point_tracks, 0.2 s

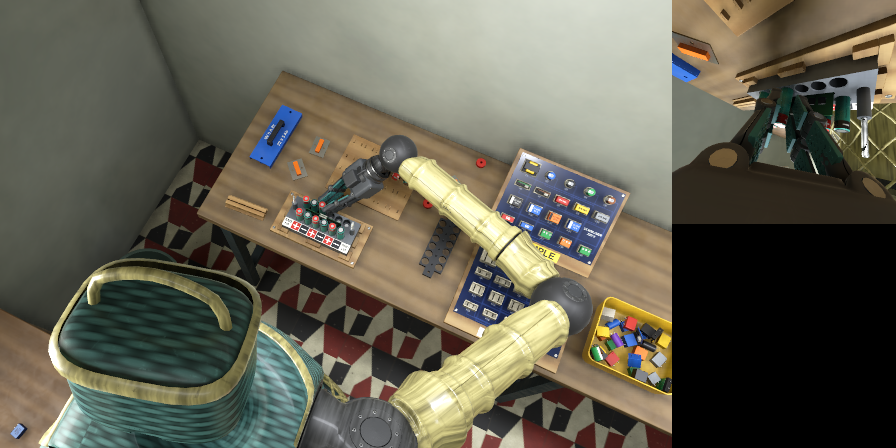R -11 -55 1496, -67 46 58, 33 89 -32, 17. Base. Camera 2269, 1 -35 -94
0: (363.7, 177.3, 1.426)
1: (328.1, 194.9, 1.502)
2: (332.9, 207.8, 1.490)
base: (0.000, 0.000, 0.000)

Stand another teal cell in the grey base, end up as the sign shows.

0: (363.3, 179.0, 1.435)
1: (329.0, 199.4, 1.508)
2: (331.6, 206.4, 1.502)
